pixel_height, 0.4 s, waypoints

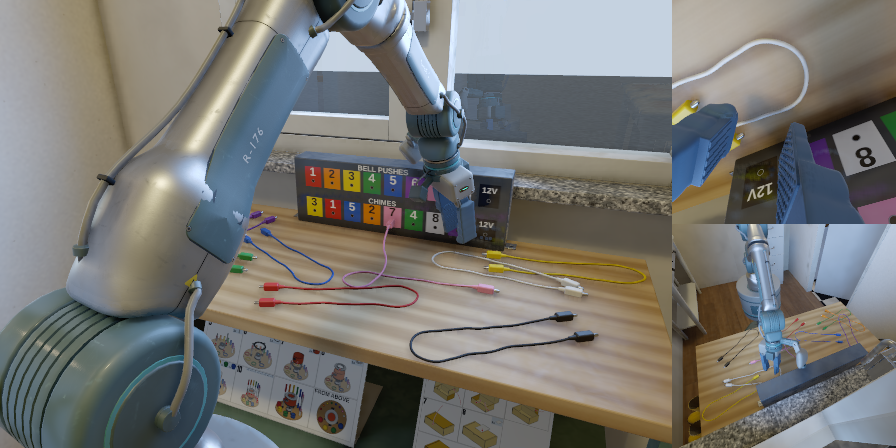R 219 389 860, 25 93 26, -39 -15 91, 34. Base. Camera 460, -1 40 91, 100 3 0

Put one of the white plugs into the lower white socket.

R491231074499560497500 B500500500
